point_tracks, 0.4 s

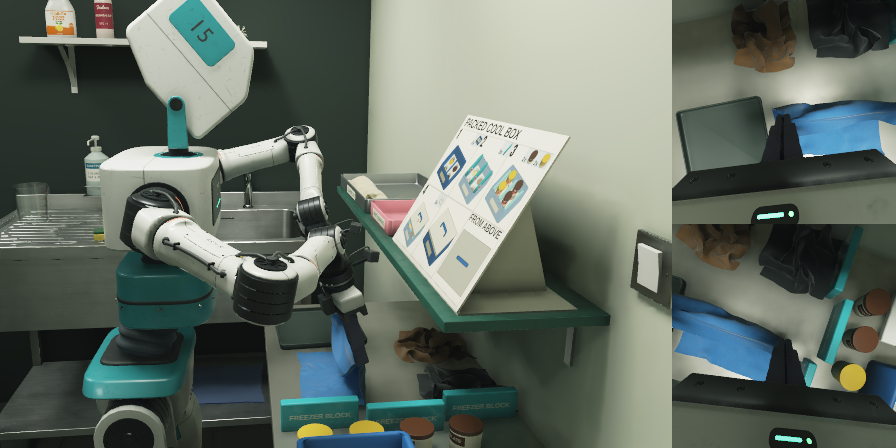R 50 271 1285, 26 91 32, 33 23 -92, 1. L 18 210 1497, 28 92 27, 14 24 -96, 2. Base. Camera 673, 1 -97 -24
0: (344.5, 305.1, 1.246)
1: (357.9, 354.4, 1.295)
2: (361.6, 358.7, 1.276)
10: (328.5, 266.0, 1.465)
11: (343.5, 313.7, 1.486)
12: (342.1, 310.2, 1.507)
base: (0.000, 0.000, 0.000)

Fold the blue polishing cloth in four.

0: (326.5, 311.5, 1.237)
1: (336.7, 362.7, 1.282)
2: (339.7, 367.1, 1.263)
10: (313.3, 272.7, 1.454)
11: (324.3, 321.7, 1.476)
12: (323.3, 318.4, 1.495)
